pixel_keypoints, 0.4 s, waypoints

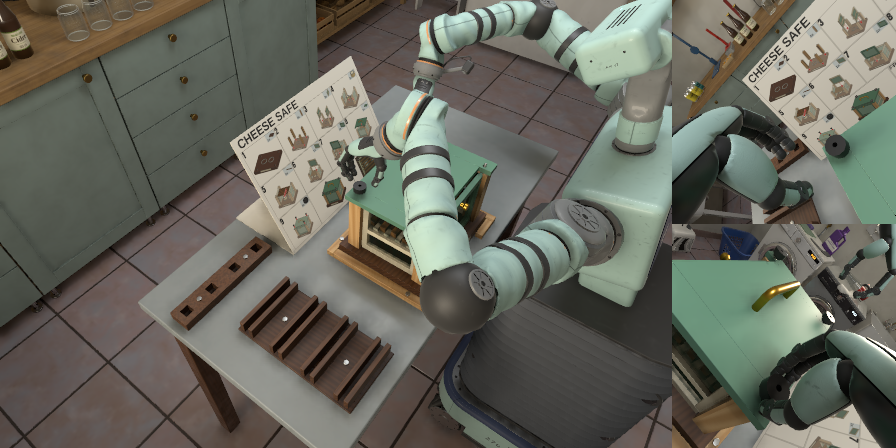R 186 -215 1116, 0 66 75, -46 67 -58, 20, tips 13 22 104, 20 55 105, 5 54 105. L 51 -87 919, 0 66 76, 88 36 -31, 34, tips 13 -16 104, 20 -62 105, 6 -63 105. Base. Camera 917, 0 -65 -76

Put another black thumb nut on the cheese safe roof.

R586291504581356499578364507t502514496i499493498m500495498 L529353500540438499512422501t500500500m500499500 B500500500
